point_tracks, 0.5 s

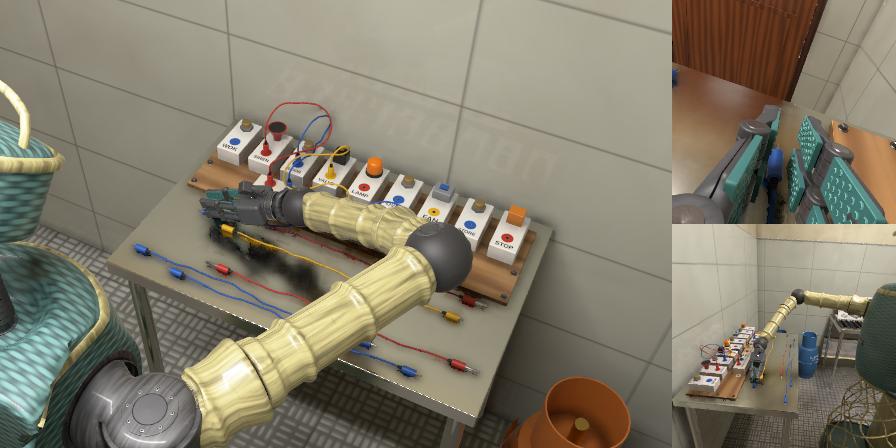R -280 -47 1831, -89 -4 44, 36 -67 65, 19. Base. Camera 2198, 4 -69 -72
0: (257.1, 204.2, 1.778)
1: (208.5, 208.1, 1.818)
2: (216.2, 197.1, 1.844)
base: (0.000, 0.000, 0.000)

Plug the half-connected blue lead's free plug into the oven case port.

0: (257.3, 208.2, 1.788)
1: (209.0, 211.8, 1.829)
2: (216.7, 200.8, 1.854)
